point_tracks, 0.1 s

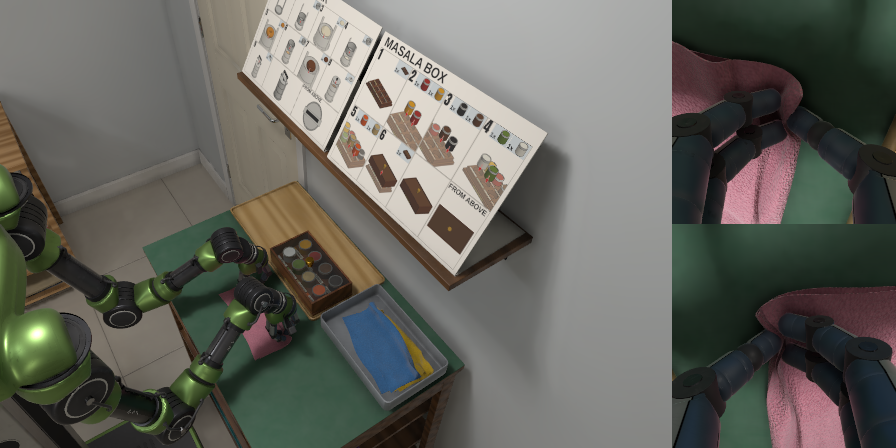R -149 307 1536, -2 70 71, -85 37 -38, 0, tips 0 -10 147, 12 5 147, -12 5 147. L -242 188 1652, -3 71 71, 83 -38 41, 0, tips 0 10 144, 12 -10 146, -12 -4 146. Base. Camera 1343, 0 -69 -72
0: (280.0, 307.0, 1.450)
1: (285.4, 330.6, 1.540)
2: (279.1, 333.7, 1.532)
3: (0.000, -0.010, 0.147)
4: (0.012, 0.005, 0.147)
5: (-0.012, 0.005, 0.147)
10: (252.2, 259.0, 1.567)
11: (258.1, 283.7, 1.656)
12: (252.2, 286.5, 1.648)
13: (0.000, 0.010, 0.144)
14: (0.012, -0.010, 0.146)
15: (-0.012, -0.004, 0.146)
base: (0.000, 0.000, 0.000)

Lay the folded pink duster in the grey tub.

0: (279.7, 307.2, 1.451)
1: (284.9, 330.9, 1.540)
2: (278.6, 334.1, 1.532)
3: (0.000, 0.006, 0.139)
4: (0.012, -0.004, 0.142)
5: (-0.012, -0.006, 0.142)
10: (252.1, 258.9, 1.567)
11: (257.9, 283.6, 1.656)
12: (252.0, 286.4, 1.648)
13: (0.000, 0.000, 0.140)
14: (0.012, -0.002, 0.143)
15: (-0.012, 0.004, 0.142)
